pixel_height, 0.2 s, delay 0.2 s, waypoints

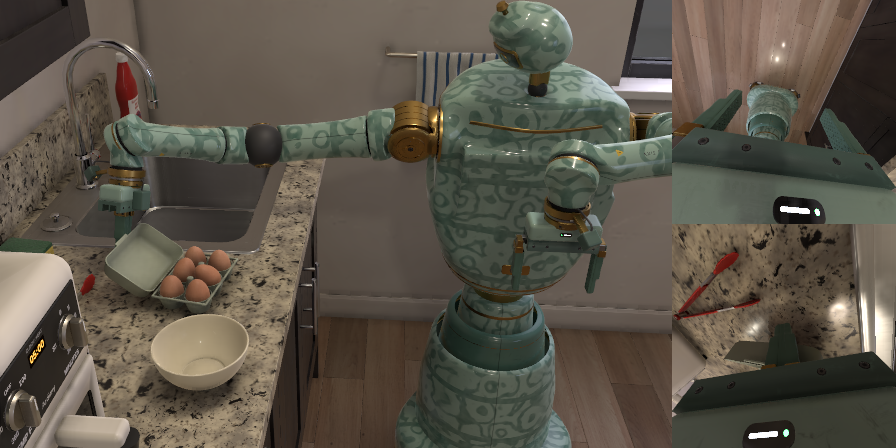R -408 725 1170, -10 92 -38, 22 39 89, 0. L 362 677 984, 0 100 0, -100 0 8, 110. Camera 781, 0 50 87, 100 0 0

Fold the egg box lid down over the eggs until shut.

R123234086501500500501 L552281104500500500500
